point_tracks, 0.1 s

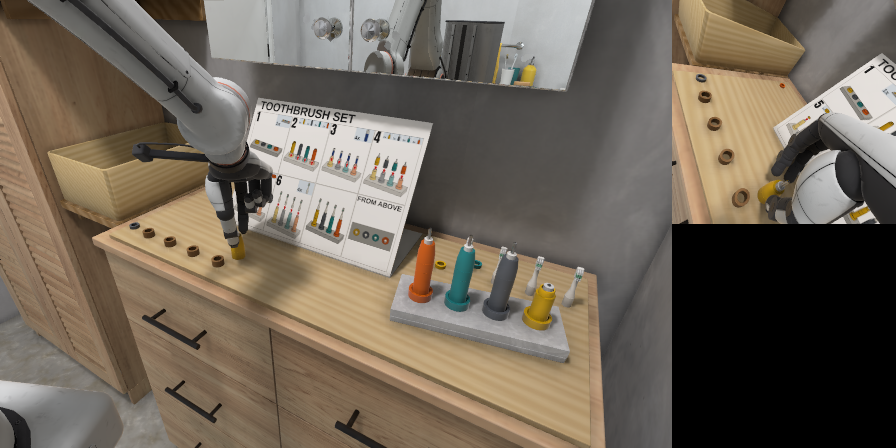R -201 14 749, -2 87 49, -10 -49 87, 27, tips 22 42 177, 34 89 178, 9 92 178, -14 57 94, -30 56 85. Camera 455, 2 -87 -49
0: (226.4, 173.3, 0.690)
1: (232.3, 236.1, 0.729)
2: (235.4, 224.0, 0.770)
3: (0.022, 0.042, 0.177)
4: (0.034, 0.089, 0.178)
5: (0.009, 0.092, 0.178)
6: (-0.014, 0.057, 0.094)
7: (-0.030, 0.056, 0.085)

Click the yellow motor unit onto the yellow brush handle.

0: (227.2, 180.8, 0.697)
1: (233.4, 241.5, 0.739)
2: (235.9, 231.1, 0.773)
3: (0.022, 0.046, 0.177)
4: (0.034, 0.083, 0.178)
5: (0.009, 0.088, 0.178)
6: (-0.015, 0.057, 0.094)
7: (-0.030, 0.056, 0.084)
